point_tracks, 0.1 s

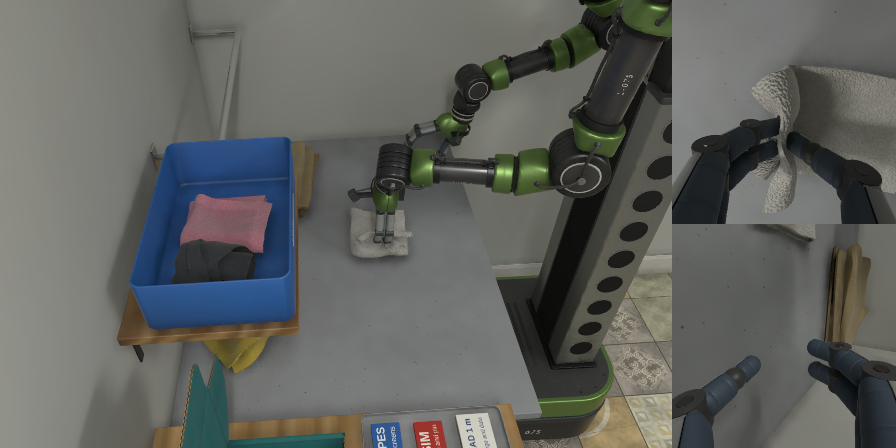R 217 -195 1534, -75 51 43, -67 -52 -53, 43, tips 0 -30 146, 12 30 147, -12 30 147. L 105 27 1337, -5 82 57, -4 -57 82, 2, tips 0 9 142, 12 -10 145, -12 -11 145. Base. Camera 1001, -3 -73 -68
0: (452.8, 124.5, 1.483)
1: (422.4, 157.3, 1.551)
2: (408.6, 143.4, 1.518)
3: (0.000, -0.030, 0.146)
4: (0.012, 0.030, 0.147)
5: (-0.012, 0.030, 0.147)
10: (384.8, 190.7, 1.269)
11: (379.3, 231.7, 1.346)
12: (380.3, 237.2, 1.328)
13: (0.000, 0.009, 0.142)
14: (0.012, -0.010, 0.145)
15: (-0.012, -0.011, 0.145)
base: (0.000, 0.000, 0.000)

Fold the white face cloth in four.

0: (452.8, 124.5, 1.482)
1: (422.4, 157.3, 1.551)
2: (408.6, 143.4, 1.517)
10: (383.1, 180.4, 1.297)
11: (378.3, 224.7, 1.362)
12: (379.2, 228.7, 1.345)
13: (0.000, -0.007, 0.133)
14: (0.012, 0.004, 0.138)
15: (-0.012, 0.003, 0.139)
